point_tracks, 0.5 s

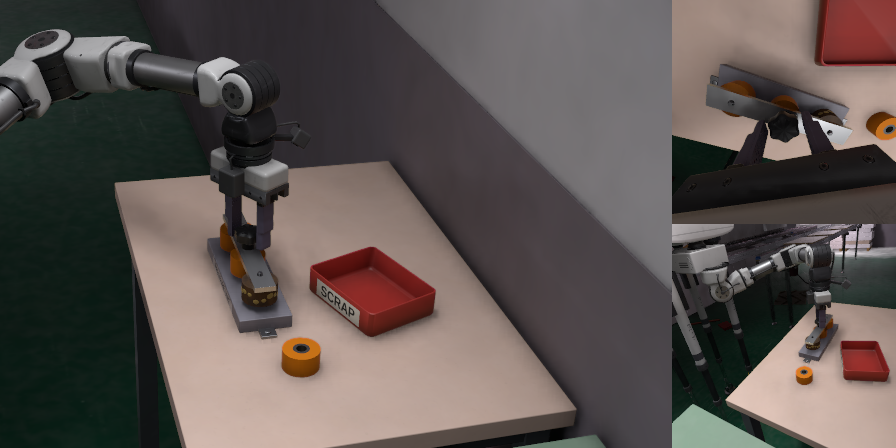R -125 14 1614, -4 88 48, 75 34 -57, 48. Camera 882, 5 -88 -48
0: (248.2, 156.9, 1.556)
1: (231.6, 224.4, 1.633)
2: (264.9, 240.7, 1.594)

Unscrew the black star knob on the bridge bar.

0: (248.7, 157.2, 1.557)
1: (255.0, 222.0, 1.643)
2: (240.8, 243.7, 1.585)
